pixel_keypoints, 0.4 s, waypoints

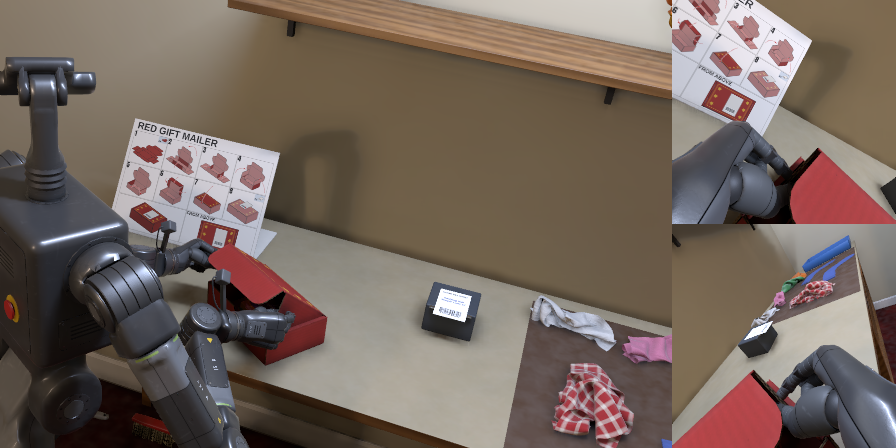R -116 192 1699, 24 -8 97, 95 23 -22, 0, tips 14 42 124, 16 60 125, 7 45 63, -10 43 56, -22 42 50. L -255 93 1845, 88 37 30, 8 50 -86, 0, tips 14 -37 124, 16 -55 126, 7 -45 62, -10 -43 56, -22 -42 51. Base. Camera 1114, 12 -87 -48

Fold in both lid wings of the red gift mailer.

R424670508437648507446652507t504514495i502483494m500500501r500500500l500500500 L339549507388580505389573505t504484494i504520492m500501500r500500500l500500500 B500500500
